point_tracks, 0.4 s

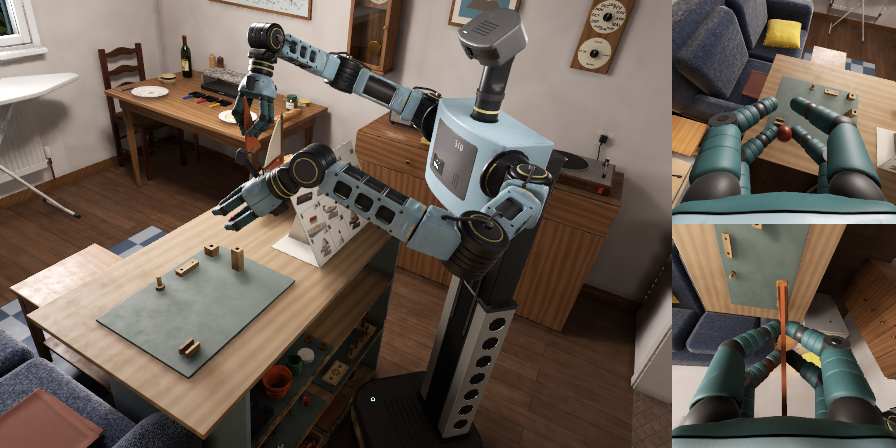R -208 -227 1140, -20 97 16, 94 23 -24, 0, tips 19 -8 131, 19 7 131, -19 7 130, -19 -7 131. L -212 -20 919, -78 37 50, 26 -52 81, 12, tips 19 14 131, 19 -14 131, -19 -14 131, -19 15 131. Base. Camera 924, 8 -84 -54
0: (258.2, 80.0, 1.121)
1: (246.2, 129.3, 1.143)
2: (253.6, 130.8, 1.138)
3: (0.019, -0.008, 0.131)
4: (0.019, 0.007, 0.131)
5: (-0.019, 0.007, 0.130)
6: (-0.019, -0.007, 0.131)
10: (270.6, 188.0, 0.860)
11: (230.4, 209.0, 0.932)
12: (223.1, 217.1, 0.906)
13: (0.019, 0.014, 0.131)
14: (0.019, -0.014, 0.131)
15: (-0.019, -0.014, 0.131)
16: (-0.019, 0.015, 0.131)
base: (0.000, 0.000, 0.000)

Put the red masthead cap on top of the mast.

0: (258.0, 79.9, 1.122)
1: (246.0, 129.2, 1.144)
2: (253.4, 130.7, 1.139)
3: (0.019, 0.005, 0.124)
4: (0.019, -0.016, 0.118)
5: (-0.019, -0.016, 0.115)
6: (-0.019, 0.017, 0.117)
10: (270.4, 187.7, 0.860)
11: (230.3, 208.7, 0.933)
12: (223.0, 216.9, 0.907)
13: (0.019, 0.014, 0.132)
15: (-0.019, 0.000, 0.125)
16: (-0.019, 0.001, 0.126)
base: (-0.092, -0.083, 0.001)
